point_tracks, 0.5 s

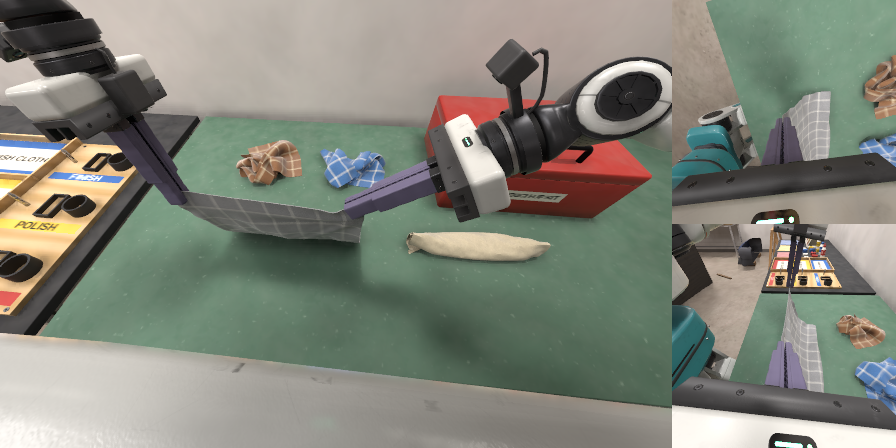R 28 -25 335, -82 31 48, 12 -72 68, 2. L -243 -46 362, 12 70 70, 11 -71 69, 2. Base. Head 6 54. Camera 1268, 0 -58 -81
0: (442.3, 170.3, 0.277)
1: (354.0, 210.8, 0.327)
2: (355.1, 200.4, 0.342)
10: (115.8, 112.9, 0.277)
11: (180.6, 188.9, 0.369)
12: (172.3, 197.9, 0.354)
base: (0.000, 0.000, 0.000)
head: (0.101, 0.949)

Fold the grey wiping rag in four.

0: (438.0, 200.7, 0.281)
1: (351.5, 237.5, 0.329)
2: (352.5, 227.5, 0.344)
10: (117.8, 144.2, 0.283)
11: (178.7, 214.4, 0.370)
12: (170.7, 223.1, 0.356)
